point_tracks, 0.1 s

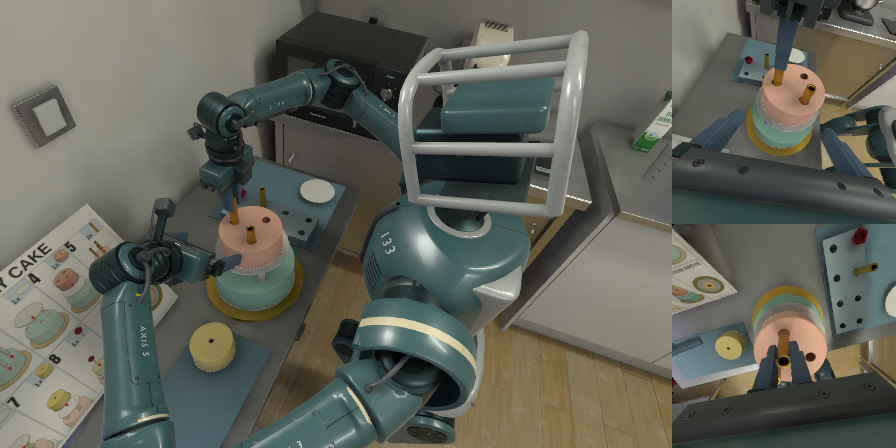R -220 -46 766, -12 67 73, 39 -65 65, 16. L -245 47 694, 22 -7 97, 92 34 -18, 110. Base. Camera 1642, 10 -68 -73
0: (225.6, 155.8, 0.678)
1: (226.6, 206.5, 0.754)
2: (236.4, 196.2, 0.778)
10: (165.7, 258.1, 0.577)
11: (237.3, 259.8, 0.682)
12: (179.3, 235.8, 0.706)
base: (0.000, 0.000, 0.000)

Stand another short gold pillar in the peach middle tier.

0: (226.4, 158.2, 0.683)
1: (229.6, 206.0, 0.764)
2: (235.0, 200.3, 0.777)
10: (165.8, 258.2, 0.577)
11: (237.4, 260.0, 0.682)
12: (179.4, 235.9, 0.706)
